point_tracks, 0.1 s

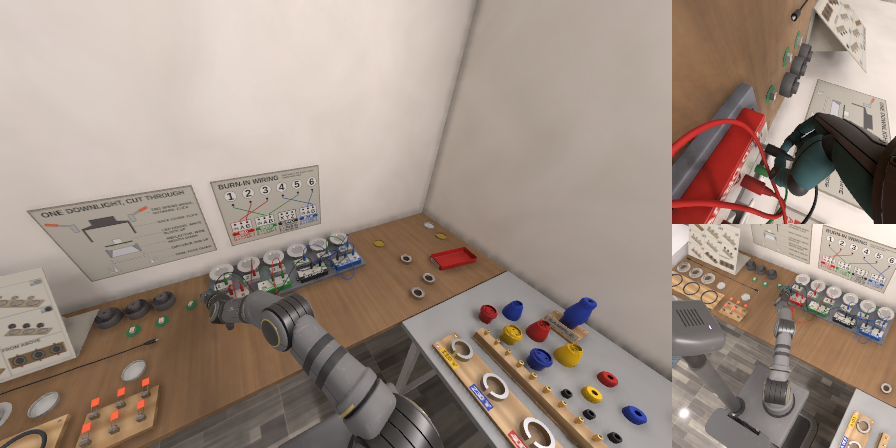R -438 253 841, -3 -7 100, -100 -5 -3, 1, tips 14 29 90, 15 48 91, 5 38 52. Base. Camera 756, 0 -82 -57
0: (199.8, 304.1, 0.721)
1: (221.0, 290.6, 0.841)
2: (215.3, 290.3, 0.840)
3: (0.014, 0.029, 0.090)
4: (0.015, 0.048, 0.091)
5: (0.005, 0.038, 0.052)
base: (0.000, 0.000, 0.000)

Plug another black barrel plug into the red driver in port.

0: (200.3, 305.1, 0.723)
1: (221.3, 291.5, 0.843)
2: (215.9, 291.2, 0.843)
3: (0.015, 0.038, 0.086)
4: (0.017, 0.040, 0.087)
5: (0.006, 0.038, 0.052)
